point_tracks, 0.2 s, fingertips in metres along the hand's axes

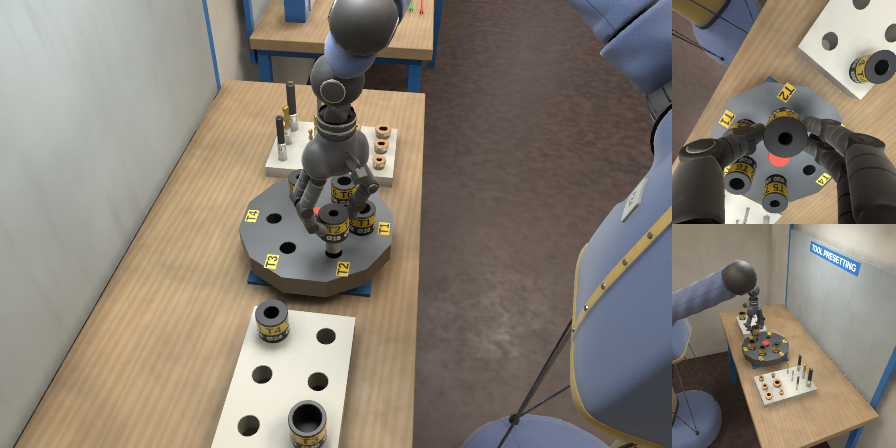R -3 -15 937, -2 72 69, -91 28 -32, 44, tips 0 -34 176, 15 33 178, -15 32 178. Base. Camera 805, 0 -72 -70
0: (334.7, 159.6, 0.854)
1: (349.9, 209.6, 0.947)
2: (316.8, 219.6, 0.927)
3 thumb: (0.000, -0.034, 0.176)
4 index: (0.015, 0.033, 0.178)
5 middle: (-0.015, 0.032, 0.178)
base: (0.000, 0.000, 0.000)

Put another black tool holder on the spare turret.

0: (335.0, 158.7, 0.853)
1: (346.3, 210.0, 0.944)
2: (321.0, 217.6, 0.928)
3 thumb: (0.000, -0.009, 0.168)
4 index: (0.015, 0.014, 0.173)
5 middle: (-0.015, 0.012, 0.172)
base: (0.000, 0.000, 0.001)
